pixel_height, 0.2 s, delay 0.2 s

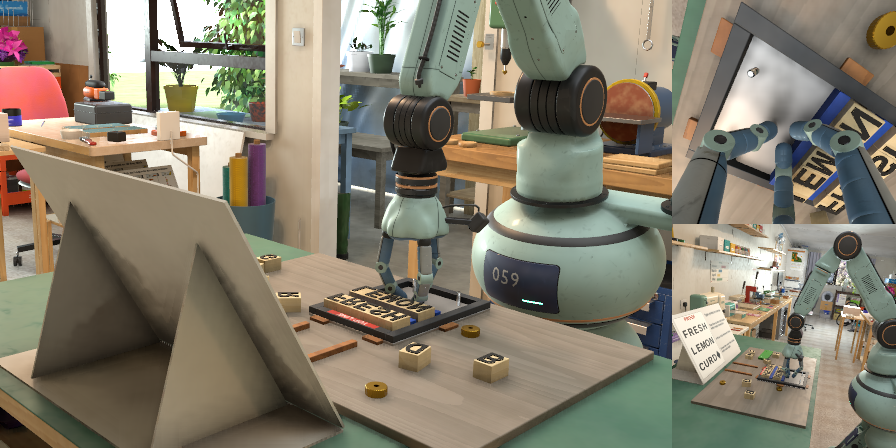R 118 379 1161, 1 100 0, -71 1 -70, 15, tips 0 -16 147, 13 7 147, -13 7 146. Base. Camera 412, 0 23 97, 100 -2 0

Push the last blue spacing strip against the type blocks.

R410294035500500500501t500500500i500500500m500500500
